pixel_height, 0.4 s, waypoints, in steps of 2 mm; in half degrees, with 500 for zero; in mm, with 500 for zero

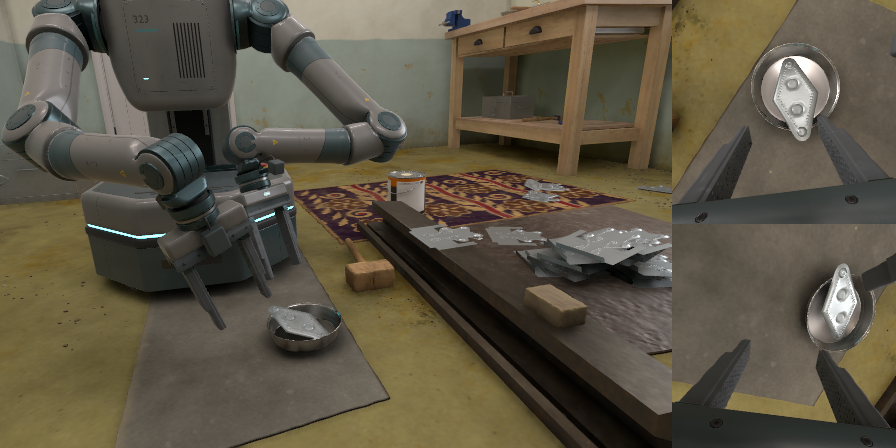R -169 335 647, 25 95 19, 76 -31 58, 80. L -125 343 827, 27 95 -18, -55 -1 -84, 80. Camera 483, -1 30 96, 100 4 0

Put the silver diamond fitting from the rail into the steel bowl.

R241304074 L290257079500500500500
